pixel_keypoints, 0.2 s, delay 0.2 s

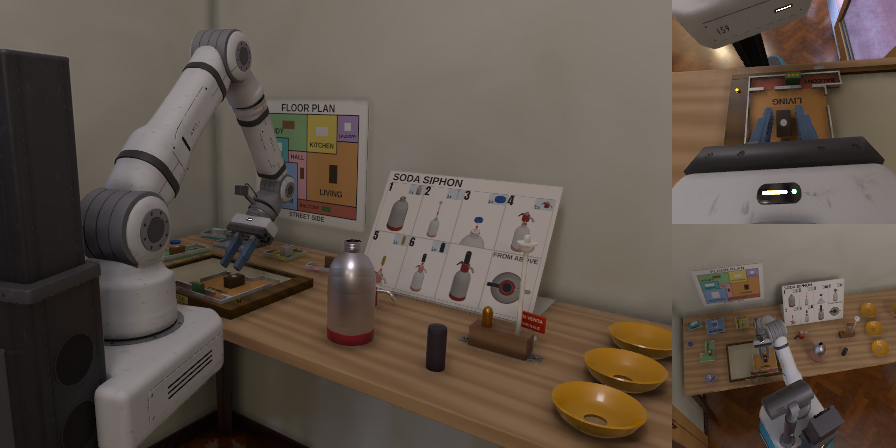R -236 89 1222, -42 80 -42, -82 -13 55, 31. Base. Camera 422, 2 -98 -21

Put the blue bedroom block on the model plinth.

R413479532410543527384538521 B500500500
